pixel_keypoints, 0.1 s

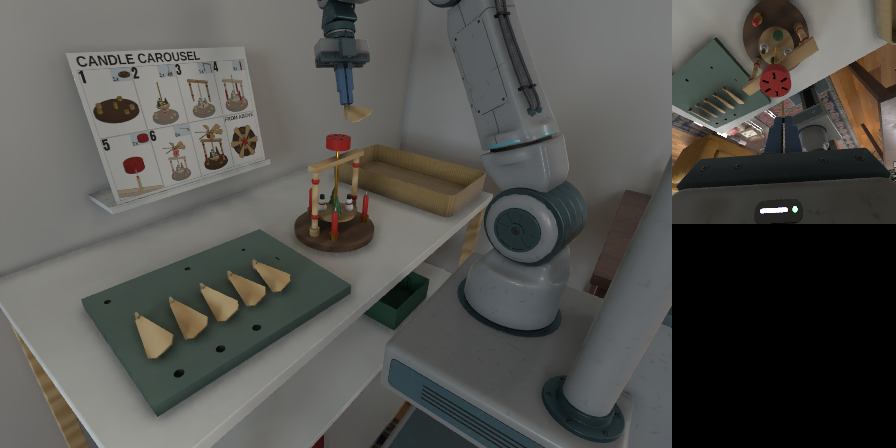R 23 -276 859, 11 99 10, 93 -14 33, 3. Base. Camera 504, 4 -88 -48

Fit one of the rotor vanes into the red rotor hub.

R506238516509320516515320514 B500500500
